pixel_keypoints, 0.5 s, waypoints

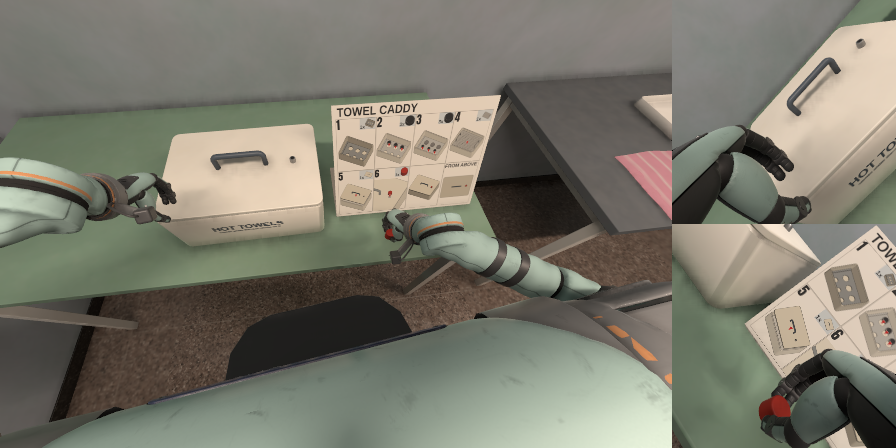R 141 24 616, -2 47 88, -32 -84 44, 16, tips 12 25 104, 18 53 105, 3 53 105. L -328 -30 459, -2 47 88, 14 87 -47, 29, tips 13 -19 104, 18 -60 105, 3 -60 105. Base. Camera 1404, 2 -47 -88

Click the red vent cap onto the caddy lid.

R556438393546489417542478408t500515495i500490497m500493497 L283412500329490503334462497t500500500i500500500m500500500 B500500500
